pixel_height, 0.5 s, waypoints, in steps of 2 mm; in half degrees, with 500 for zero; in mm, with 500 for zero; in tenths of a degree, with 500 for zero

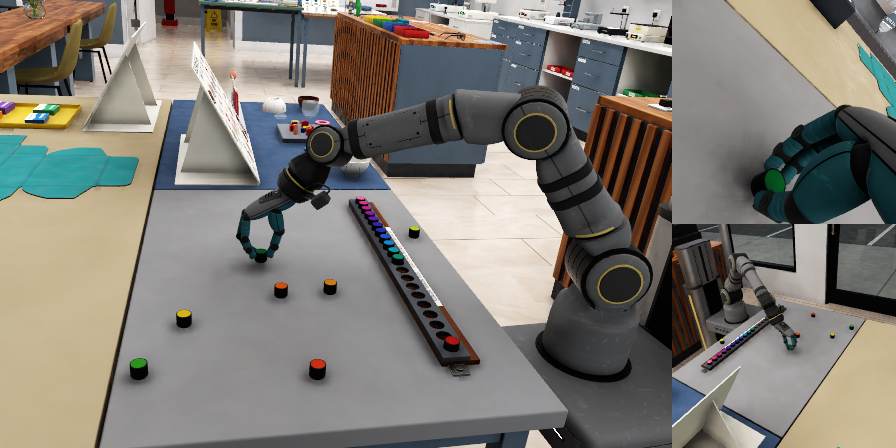R -95 453 912, 0 100 0, -100 0 -1, 15, tips 13 24 104, 20 52 105, 5 52 105. Base. Camera 1280, 3 40 92, 100 -7 0

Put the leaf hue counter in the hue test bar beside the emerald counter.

R301236429500500500486t501510497i499493498m500494498 B500500500
